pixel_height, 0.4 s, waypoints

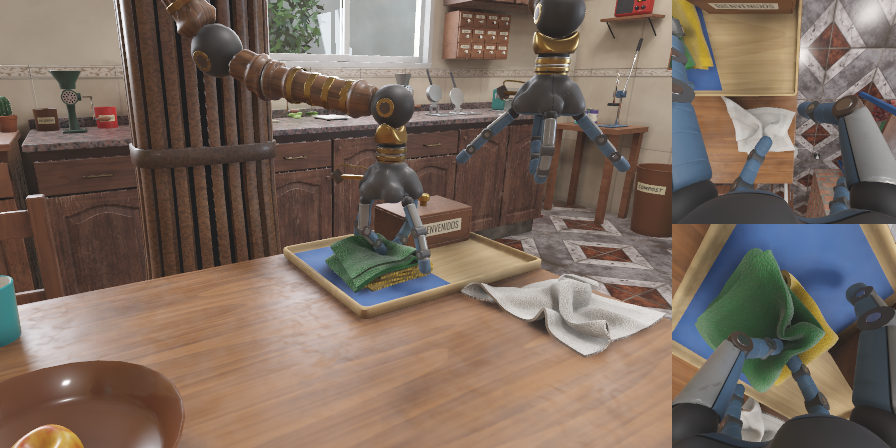R 108 337 900, 0 100 0, 87 0 49, 7, tips 0 -15 175, 115 0 177, 1 12 174, -116 0 177. L 396 177 900, -1 100 0, 27 0 96, 61, tips 0 41 179, 146 0 158, 0 -40 179, -146 0 157. Base. Camera 389, 0 30 95, 100 0 0

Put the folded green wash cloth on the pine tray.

R383248048500500500493t500506497i501500500m500491495r500500500 L537169212500500500501t500500500i500500500m500500500r500500500 B500500500
